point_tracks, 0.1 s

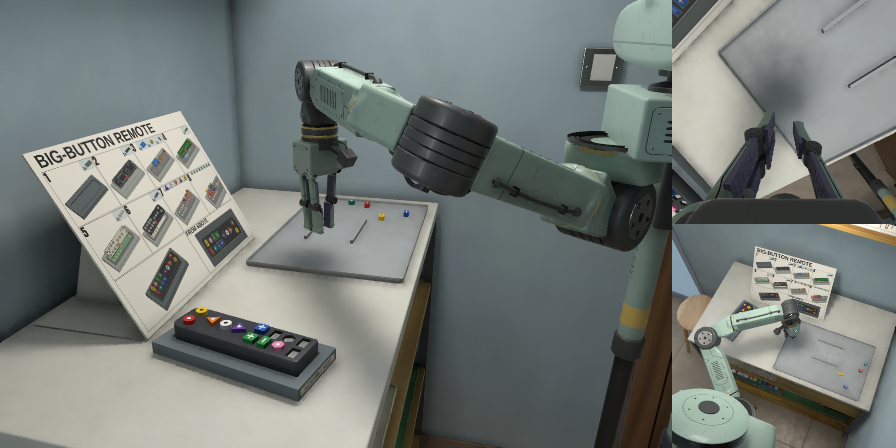R -27 -8 974, 1 94 33, 76 -22 61, 23. Camera 419, 0 -94 -34
0: (319.1, 153.8, 0.935)
1: (310.9, 221.3, 0.961)
2: (329.3, 216.2, 0.987)

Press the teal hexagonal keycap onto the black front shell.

0: (325.4, 147.2, 0.987)
1: (317.0, 211.2, 1.015)
2: (335.1, 206.9, 1.039)
